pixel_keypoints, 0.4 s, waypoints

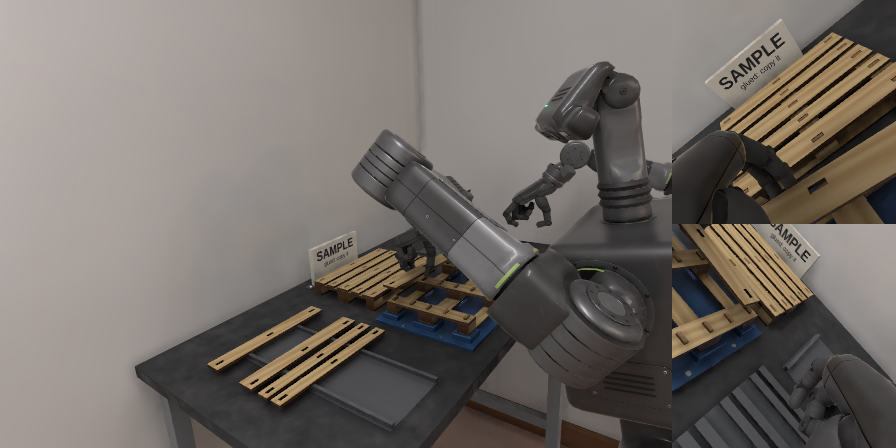R 521 12 1199, 8 96 27, -91 -4 41, 27, tips 16 18 107, 16 76 108, 6 44 74, -10 40 66, -22 39 59. L 201 110 1072, 13 94 30, 71 13 -70, 32, tips 15 -23 124, 24 -69 126, 6 -70 126, -11 -43 56, -22 -42 51. Base. Camera 502, -8 -96 -27

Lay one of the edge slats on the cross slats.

R690440499696505500682504498t500499500i500500500m500500500r500500500l500499500 L578507512588577517574573506t501490498i499505499m501505498r501500500l500500500 B500500500
